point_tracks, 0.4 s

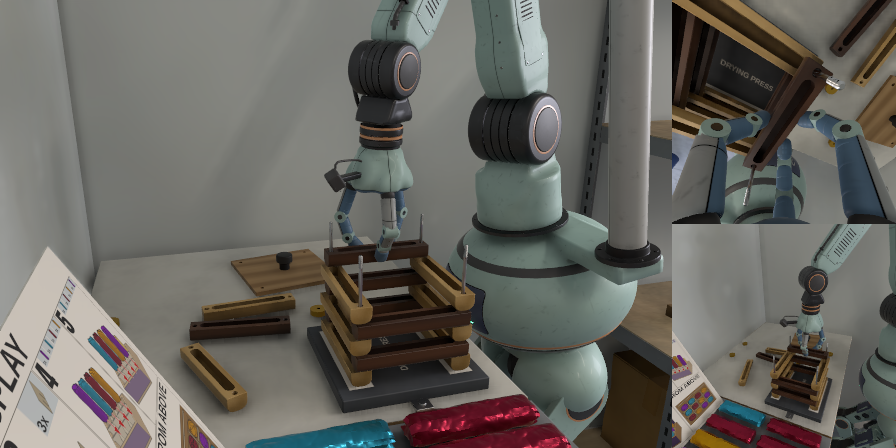R 57 32 863, -3 94 33, -27 -33 91, 33, tips 0 -26 146, 20 13 147, -21 13 146. Base. Camera 444, 0 -95 -31
0: (378.4, 164.9, 0.823)
1: (380.2, 251.5, 0.839)
2: (368.3, 238.3, 0.887)
3: (0.000, -0.026, 0.146)
4: (0.020, 0.013, 0.147)
5: (-0.021, 0.013, 0.146)
base: (0.000, 0.000, 0.000)

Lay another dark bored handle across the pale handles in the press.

0: (378.8, 165.0, 0.823)
1: (379.1, 250.0, 0.845)
2: (369.9, 239.9, 0.881)
3: (0.000, -0.023, 0.147)
4: (0.021, 0.012, 0.147)
5: (-0.022, 0.012, 0.148)
